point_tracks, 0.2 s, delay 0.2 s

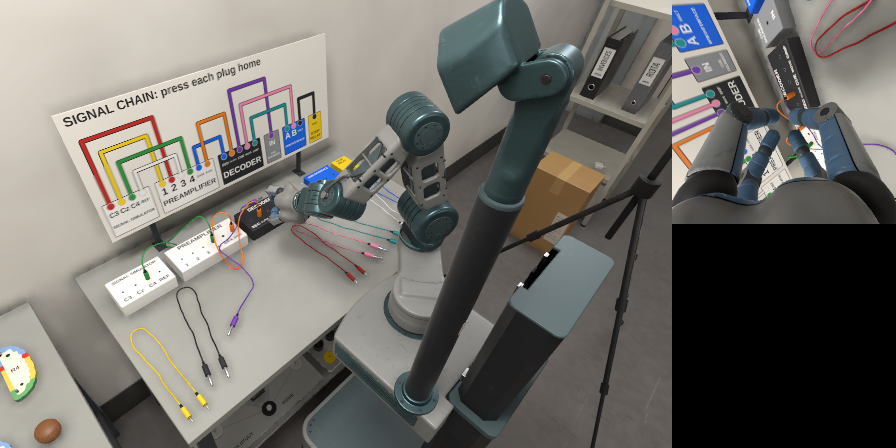R -154 -53 1166, -46 -1 89, -56 77 -29, 24, tips 0 -22 158, 22 0 158, 0 21 157, -21 0 158. Base. Camera 965, 6 -72 -70
0: (296.2, 202.2, 1.059)
1: (284.5, 197.8, 1.172)
2: (275.0, 209.9, 1.159)
3: (0.000, -0.022, 0.158)
4: (0.022, 0.000, 0.158)
5: (0.000, 0.021, 0.157)
6: (-0.021, 0.000, 0.158)
base: (0.000, 0.000, 0.000)

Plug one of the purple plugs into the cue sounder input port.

0: (293.7, 204.2, 1.065)
1: (283.1, 201.6, 1.179)
2: (273.5, 213.4, 1.165)
